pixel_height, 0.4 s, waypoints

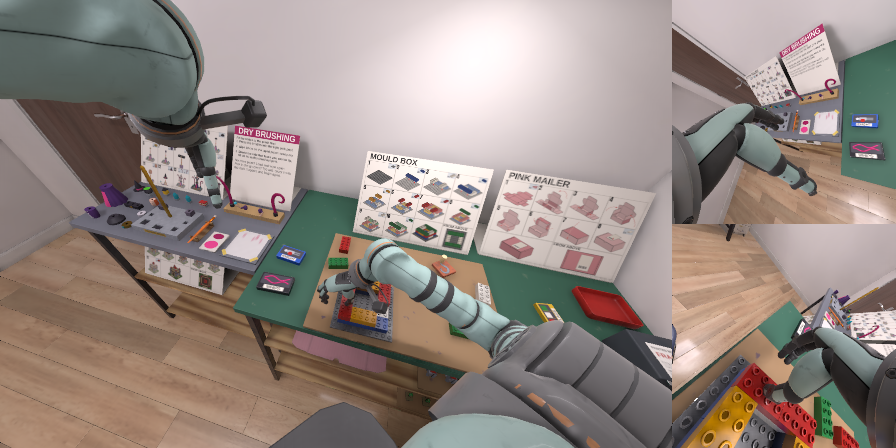R 30 534 296, 3 100 0, -98 3 20, 41, tips 12 12 104, 18 66 105, 4 66 106. L -187 201 303, 0 100 0, 52 0 -86, 81, tips 13 10 103, 18 -89 104, 3 -90 105. Base. Camera 598, 4 67 74, 100 -5 0

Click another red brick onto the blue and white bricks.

R336298070500500504499t503501503i500500500m500500500 L212183396500500500500 B500500500
